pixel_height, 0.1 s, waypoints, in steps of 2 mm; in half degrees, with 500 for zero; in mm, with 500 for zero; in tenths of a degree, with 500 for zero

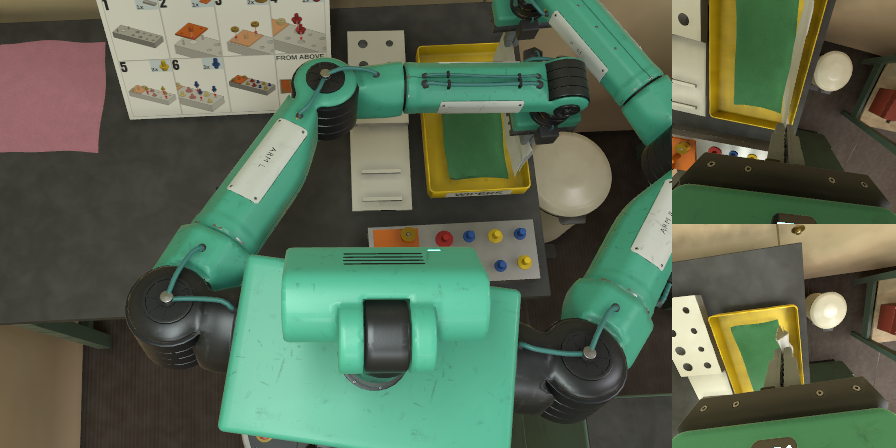R 336 1218 690, 0 100 1, 99 -1 10, 2. L 353 1216 490, -1 100 0, 100 1 9, 3. Base. Camera 2221, 0 97 26, 100 0 0

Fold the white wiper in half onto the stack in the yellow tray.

R504042494500500500498 L522140495499501500503 B500500500
